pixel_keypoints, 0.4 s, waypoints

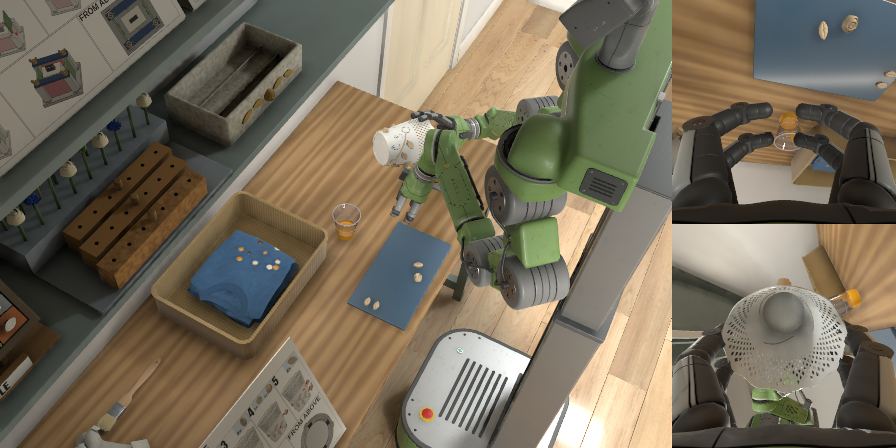R 227 -226 2028, -89 23 -40, 7 92 38, 112, tips 18 -65 147, 18 64 147, -18 64 147, -18 -62 147. L 169 -39 1901, -27 54 80, -31 74 -60, 22, tips 18 19 131, 18 -19 131, -18 -19 131, -18 19 131. Base. Camera 1606, 3 -62 -78

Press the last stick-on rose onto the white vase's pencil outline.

R618362500581342501583405498t500526503i502458501m502457501r502536501 L592505504571557499572533502t500500500i500500500m500500500r500500500 B500500500
